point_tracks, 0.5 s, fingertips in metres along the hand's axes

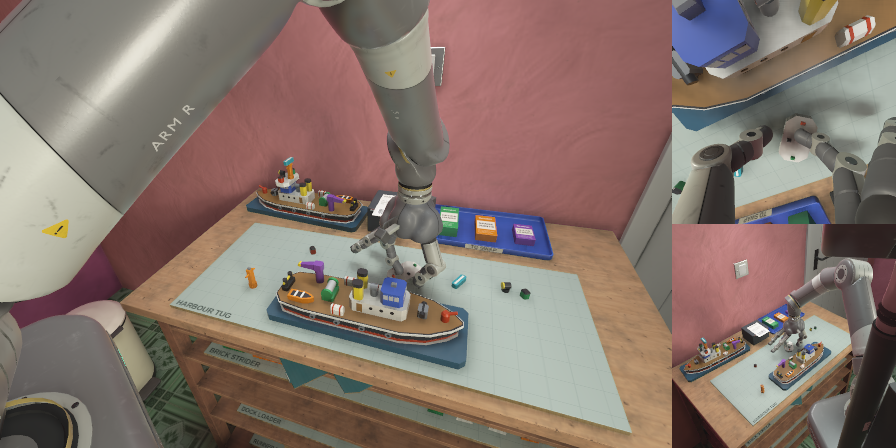R 150 99 700, 5 84 54, -67 -37 65, 28, tips 0 -27 176, 30 125 157, 0 24 177, -30 124 157. Base. Camera 505, -5 -85 -53
0: (411.0, 221.7, 0.636)
1: (416.8, 275.8, 0.685)
2: (398.0, 265.2, 0.716)
3 thumb: (0.000, -0.027, 0.176)
4 index: (0.030, 0.125, 0.157)
5 middle: (0.000, 0.024, 0.177)
6 ring: (-0.030, 0.124, 0.157)
base: (0.000, 0.000, 0.000)

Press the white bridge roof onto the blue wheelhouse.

0: (408.4, 215.2, 0.624)
1: (414.9, 271.2, 0.671)
2: (395.1, 260.2, 0.704)
3 thumb: (0.000, -0.028, 0.176)
4 index: (0.030, 0.125, 0.156)
5 middle: (0.000, 0.026, 0.178)
